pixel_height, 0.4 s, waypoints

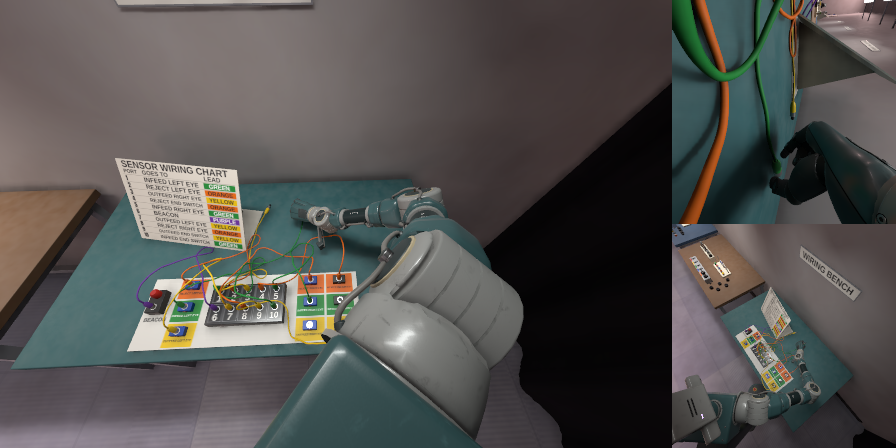R -137 733 583, -2 63 78, -100 -6 3, 18, tips 15 24 125, 15 70 125, 7 44 74, -10 40 66, -22 39 60. Base. Head -53 55. Camera 751, 0 82 57, 100 0 0

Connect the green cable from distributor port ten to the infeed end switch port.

R302210010500500500501t500500500i500500500m500500500l500500500 B500500500 E500499
